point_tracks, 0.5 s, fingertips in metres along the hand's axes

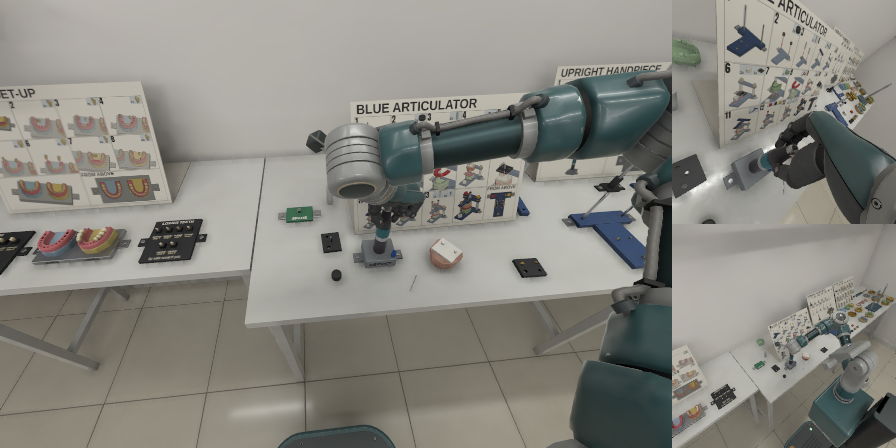R 98 -12 520, 3 63 77, 76 -52 39, 17, tips 15 30 124, 24 62 125, 6 61 125, -10 42 56, -22 42 51. Base. Head -6 49. Camera 520, 0 -66 -75
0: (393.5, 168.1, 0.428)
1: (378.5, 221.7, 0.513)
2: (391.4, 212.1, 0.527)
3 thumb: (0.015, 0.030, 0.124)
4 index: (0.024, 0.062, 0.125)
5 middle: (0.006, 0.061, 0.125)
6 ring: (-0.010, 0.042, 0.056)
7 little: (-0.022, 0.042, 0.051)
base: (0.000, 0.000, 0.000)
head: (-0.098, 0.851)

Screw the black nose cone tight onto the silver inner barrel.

0: (391.1, 167.4, 0.430)
1: (374.8, 219.6, 0.518)
2: (393.8, 214.0, 0.525)
3 thumb: (0.014, 0.027, 0.124)
4 index: (0.024, 0.065, 0.125)
5 middle: (0.006, 0.064, 0.126)
6 ring: (-0.010, 0.041, 0.056)
7 little: (-0.021, 0.042, 0.051)
